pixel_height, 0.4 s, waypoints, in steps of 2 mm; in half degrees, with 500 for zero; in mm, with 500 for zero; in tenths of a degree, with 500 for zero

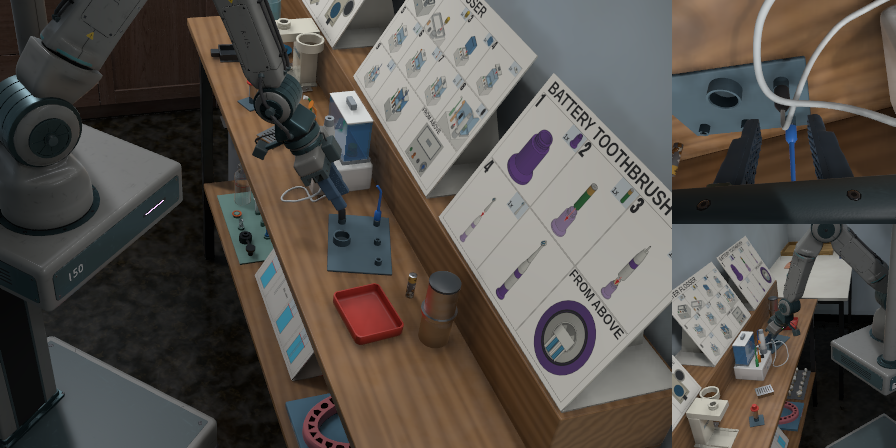R 83 946 1253, 54 84 -8, 10 2 99, 37. Base. Camera 1811, 5 63 78, 100 -8 0

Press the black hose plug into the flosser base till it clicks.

R341208418499500499500 B500500500
